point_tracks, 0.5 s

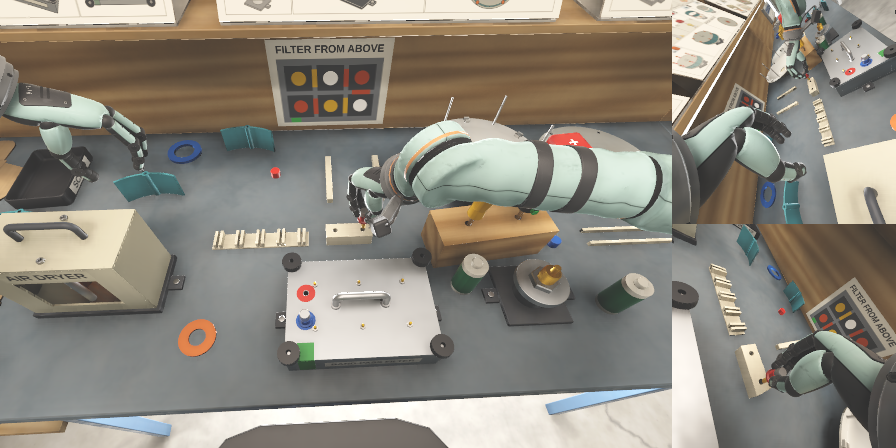R 46 -17 536, -1 59 81, -56 -67 48, 8, tips 12 29 104, 20 49 106, 5 51 105. L -279 -72 416, -1 59 81, -87 39 -29, 40, tips 13 -13 104, 20 -65 105, 5 -66 106. Base. Head -3 46. Camera 1347, 1 -59 -81
0: (370.2, 156.6, 0.439)
1: (368.6, 218.0, 0.529)
2: (358.1, 206.6, 0.543)
3: (0.012, 0.029, 0.104)
4: (0.020, 0.049, 0.106)
5: (0.005, 0.051, 0.105)
10: (45.9, 74.8, 0.319)
11: (86.8, 173.8, 0.408)
12: (137.8, 157.4, 0.425)
13: (0.013, -0.013, 0.104)
14: (0.020, -0.065, 0.105)
15: (0.005, -0.066, 0.106)
base: (0.000, 0.000, 0.000)
head: (-0.048, 0.801)

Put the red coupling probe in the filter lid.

0: (356.5, 152.1, 0.390)
1: (357.2, 217.7, 0.483)
2: (346.3, 210.9, 0.490)
3: (0.014, 0.041, 0.100)
4: (0.019, 0.042, 0.103)
5: (0.005, 0.045, 0.103)
10: (45.8, 74.9, 0.319)
11: (86.8, 173.8, 0.408)
12: (137.7, 157.5, 0.425)
15: (0.005, -0.066, 0.105)
